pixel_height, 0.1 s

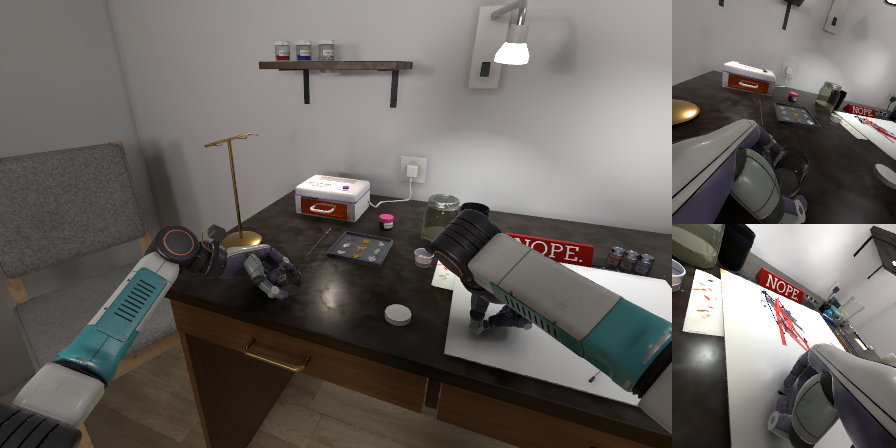R 264 407 461, 0 100 0, 92 0 40, 0, tips 17 34 104, 18 62 104, 6 36 87, -9 32 78, -18 32 70. L -93 389 572, 78 60 -20, -25 0 -97, 34, tips 15 -11 122, 15 -84 123, 6 -37 87, -9 -31 78, -18 -32 70. Camera 409, 0 42 91, 100 0 0

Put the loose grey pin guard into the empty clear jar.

R489329000499500500499t500503500i501496499m500500500r500500500l500500501 L288282020t500500500i500500500m500500500r500500500l501500500
